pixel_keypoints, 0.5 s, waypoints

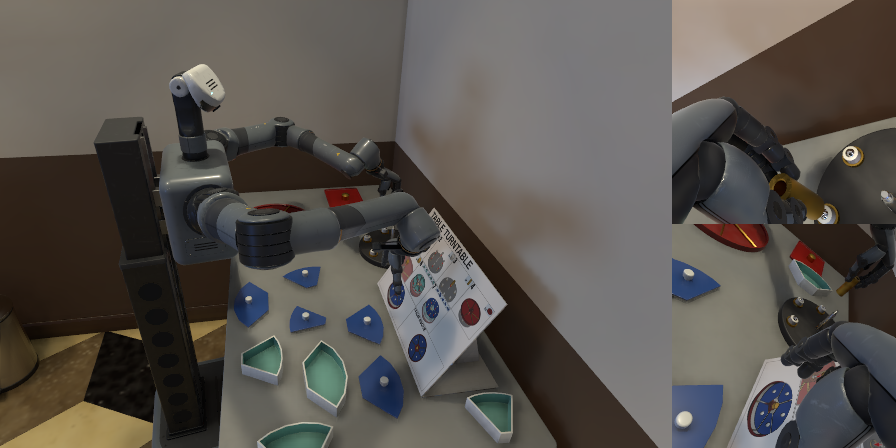R 146 130 1089, -2 87 50, -9 -50 86, 96, tips 17 -13 122, 29 106 123, 6 107 125, -18 107 121. L 182 -82 1477, -3 86 51, -81 28 -52, 15, tips 16 -29 123, 25 -60 125, 6 -61 124, -14 -42 57. Base. Camera 841, 2 -86 -51

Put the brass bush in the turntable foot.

R560515500i500500500r500500500 L562427461556476465561475460t503481494i499511496m500509496r500500500 B500500500
